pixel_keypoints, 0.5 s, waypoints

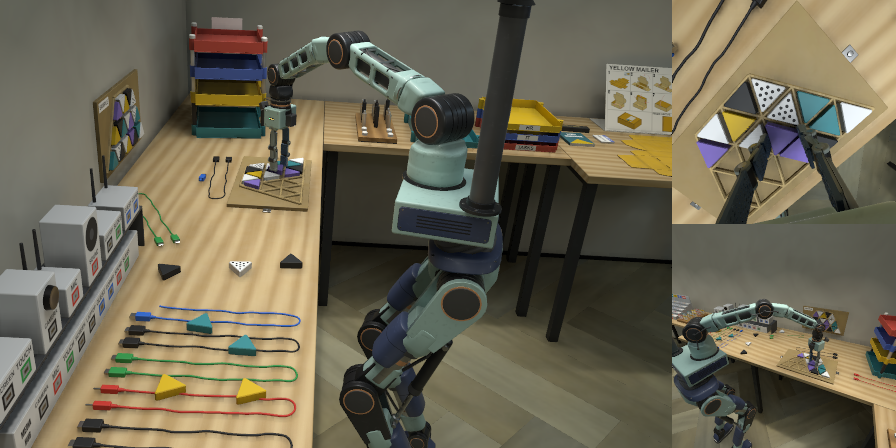R -183 -199 2097, -6 90 43, 50 -34 80, 47. Base. Camera 788, 7 -90 -43

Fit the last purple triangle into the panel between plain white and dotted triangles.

R443354501438411502447405499 B500500500
